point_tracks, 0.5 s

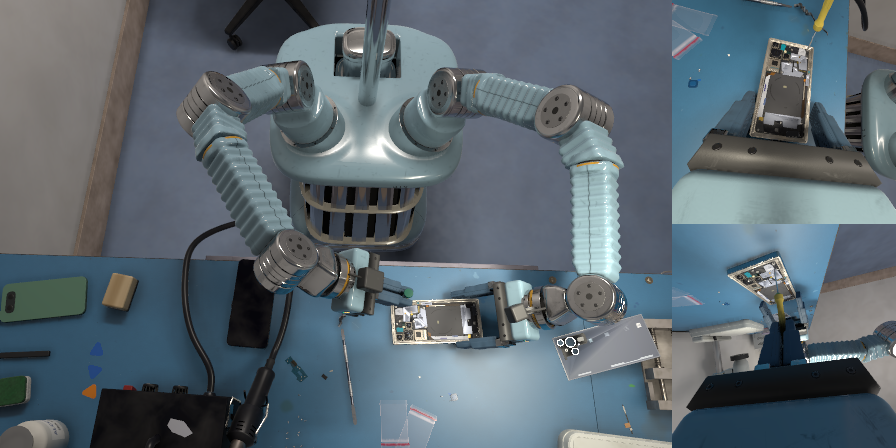R 109 119 838, 81 29 51, 13 -93 33, 8. L 226 170 906, -75 24 61, -3 -94 34, 77. Camera 930, 1 -34 -94
0: (342.7, 278.2, 0.776)
1: (400.2, 304.0, 0.833)
2: (401.8, 287.4, 0.843)
10: (528.4, 309.0, 0.833)
11: (458.8, 291.3, 0.922)
12: (465.0, 346.3, 0.890)

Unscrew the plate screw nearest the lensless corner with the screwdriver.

0: (366.4, 235.3, 0.800)
1: (396.5, 296.9, 0.837)
2: (405.8, 289.5, 0.842)
10: (528.5, 308.8, 0.833)
11: (459.2, 293.9, 0.921)
12: (464.8, 343.3, 0.891)
